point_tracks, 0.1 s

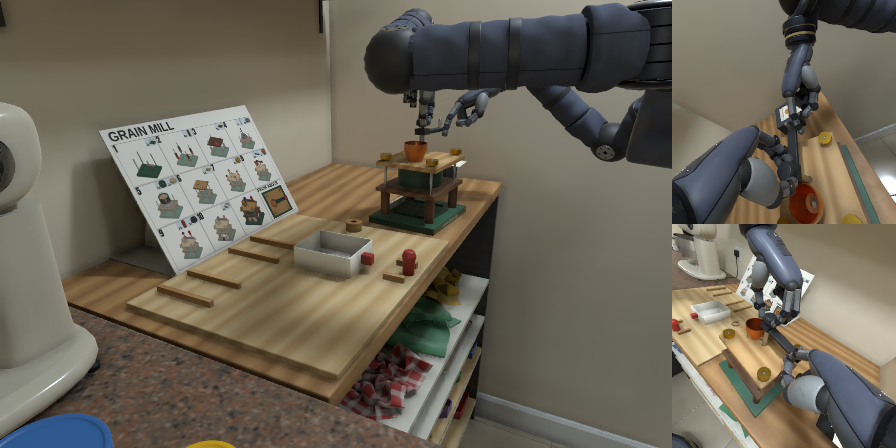R 332 -221 1186, -4 100 2, -99 -4 16, 0, tips 32 78 95, 29 110 121, 5 40 64, -10 37 59, -22 37 54. L 204 -240 1114, 1 94 34, -29 33 -90, 20, tips 16 -30 124, 23 -64 125, 6 -66 125, -10 -43 56, -22 -42 51. Camera 1308, -1 -94 -35
0: (472.0, 84.5, 1.184)
1: (473.9, 133.4, 1.184)
2: (465.5, 133.2, 1.187)
3: (0.032, 0.078, 0.095)
4: (0.029, 0.110, 0.121)
5: (0.005, 0.040, 0.064)
6: (-0.010, 0.037, 0.059)
7: (-0.022, 0.037, 0.054)
10: (426.0, 64.8, 1.073)
11: (421.8, 120.5, 1.096)
12: (424.0, 118.1, 1.132)
13: (0.016, -0.030, 0.124)
14: (0.023, -0.064, 0.125)
15: (0.006, -0.066, 0.125)
16: (-0.010, -0.043, 0.056)
17: (-0.022, -0.042, 0.051)

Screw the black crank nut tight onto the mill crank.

0: (472.2, 84.4, 1.184)
1: (474.0, 133.2, 1.185)
2: (465.7, 133.1, 1.188)
3: (0.033, 0.078, 0.095)
10: (426.0, 64.4, 1.073)
11: (420.4, 119.5, 1.107)
12: (426.0, 118.1, 1.124)
13: (0.015, -0.049, 0.118)
14: (0.022, -0.056, 0.123)
15: (0.005, -0.054, 0.121)
16: (-0.010, -0.043, 0.055)
17: (-0.021, -0.041, 0.052)
